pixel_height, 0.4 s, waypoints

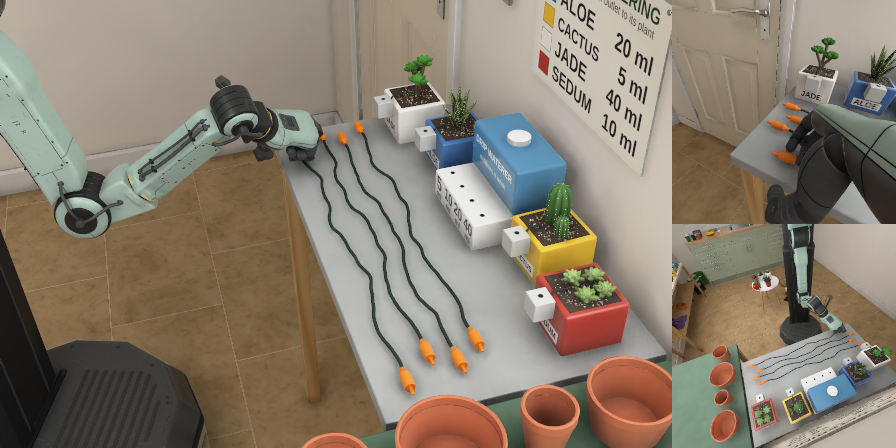R -145 892 1402, -19 87 45, 92 0 38, 35, tips 21 19 137, 21 93 137, 8 53 90, -13 48 80. Camera 907, -3 61 79, 100 5 0

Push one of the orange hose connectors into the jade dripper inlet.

R289153006501500500490t501506493i502494494m500500498r500500498
